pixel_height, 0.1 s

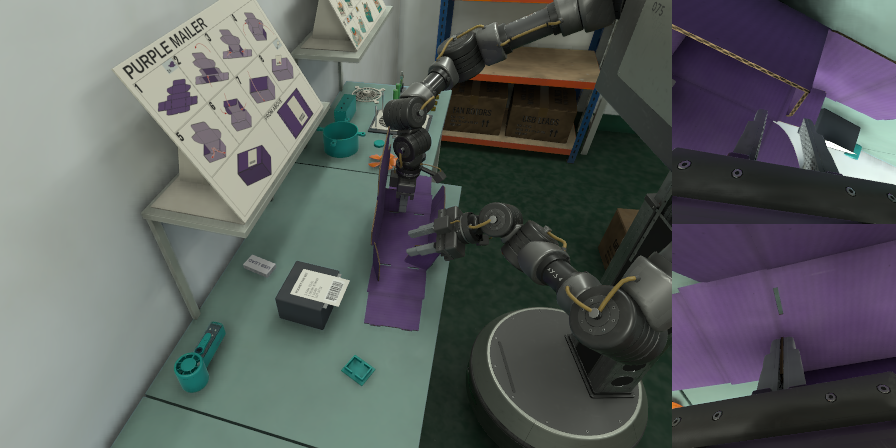R 146 819 947, -6 100 1, -18 0 -98, 2. L 143 743 729, -79 55 28, -18 22 -96, 40. Base. Camera 841, -4 68 73, 100 5 0

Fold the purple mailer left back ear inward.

R403210008499499497501 L413244105538498496500 B500500500
